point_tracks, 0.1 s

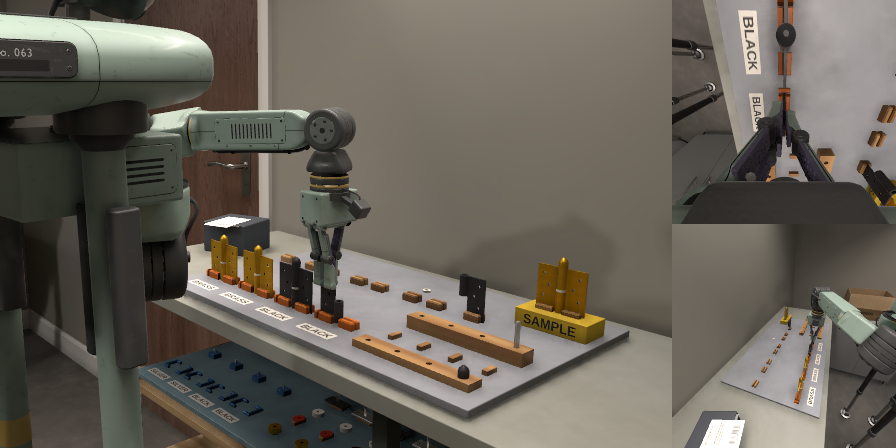R -13 88 1191, -1 98 21, 73 -13 67, 2. Base. Camera 425, 2 -98 -21
0: (328.2, 205.1, 1.167)
1: (322.4, 276.9, 1.184)
2: (332.2, 274.5, 1.199)
base: (0.000, 0.000, 0.000)

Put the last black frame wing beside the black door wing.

0: (328.1, 207.1, 1.168)
1: (322.9, 278.6, 1.186)
2: (331.7, 276.4, 1.199)
